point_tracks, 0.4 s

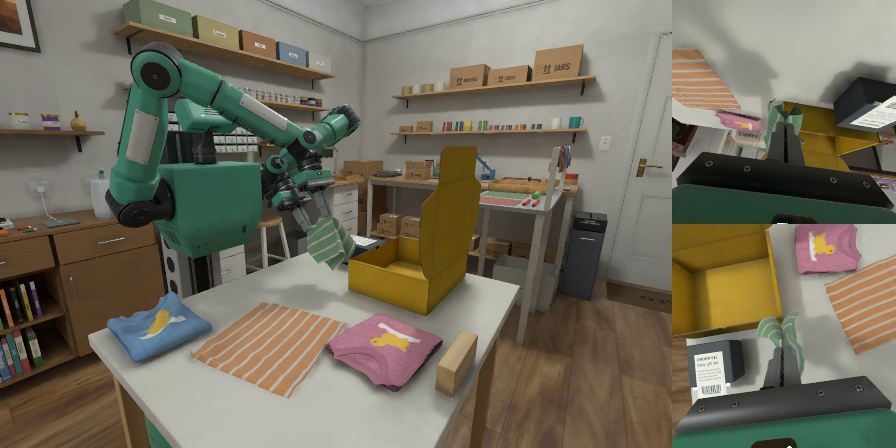R -28 -32 888, 33 94 -4, -62 19 -76, 2. L -86 9 942, 50 85 -18, 62 -20 76, 2. Base. Camera 401, 0 -97 -25
0: (311.1, 171.7, 0.892)
1: (327.5, 211.1, 0.896)
2: (322.5, 212.3, 0.880)
10: (287.3, 192.5, 0.963)
11: (308.7, 225.3, 0.950)
12: (303.6, 226.8, 0.933)
base: (0.000, 0.000, 0.000)

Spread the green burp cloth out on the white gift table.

0: (306.5, 172.0, 0.892)
1: (326.7, 209.4, 0.885)
2: (321.7, 210.6, 0.868)
10: (284.0, 196.5, 0.964)
11: (308.1, 226.2, 0.939)
12: (303.2, 227.7, 0.923)
